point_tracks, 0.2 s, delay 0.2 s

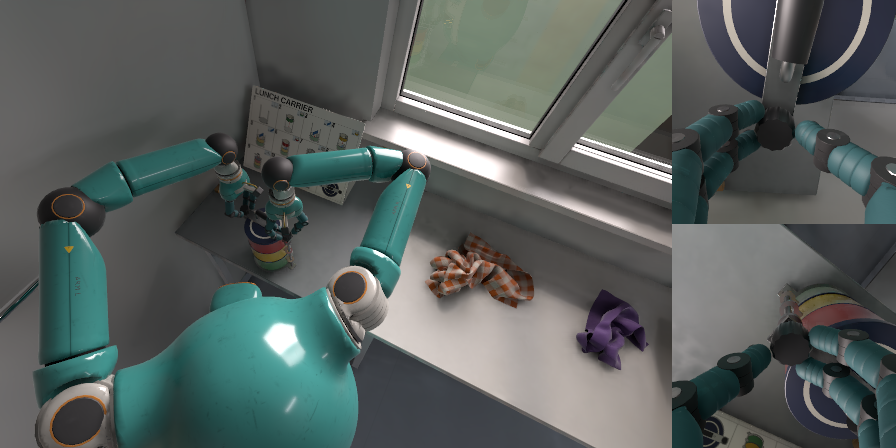R -131 19 913, -4 54 84, -98 14 -13, 20, tips 0 -17 145, 12 24 148, -12 15 147. L -261 -42 947, -2 53 85, -44 76 -48, 21, tips 0 16 144, 12 -21 150, -12 -23 151. Base. Camera 997, 4 -53 -85
0: (282.7, 204.3, 0.812)
1: (294.2, 229.2, 0.916)
2: (279.5, 231.2, 0.911)
3: (0.000, -0.017, 0.145)
4: (0.012, 0.024, 0.148)
5: (-0.012, 0.015, 0.147)
10: (232.1, 180.9, 0.845)
11: (238.1, 213.4, 0.937)
12: (246.4, 202.6, 0.957)
13: (0.000, 0.016, 0.144)
14: (0.012, -0.021, 0.150)
15: (-0.012, -0.023, 0.151)
base: (0.000, 0.000, 0.000)

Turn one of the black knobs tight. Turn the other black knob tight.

0: (282.8, 204.4, 0.812)
1: (297.3, 228.9, 0.916)
2: (276.5, 231.8, 0.909)
3: (0.000, -0.025, 0.145)
4: (0.012, 0.026, 0.147)
5: (-0.012, 0.028, 0.146)
10: (232.5, 181.2, 0.845)
11: (236.9, 215.7, 0.933)
12: (248.3, 201.0, 0.960)
13: (0.000, 0.026, 0.145)
14: (0.012, -0.026, 0.147)
15: (-0.012, -0.028, 0.146)
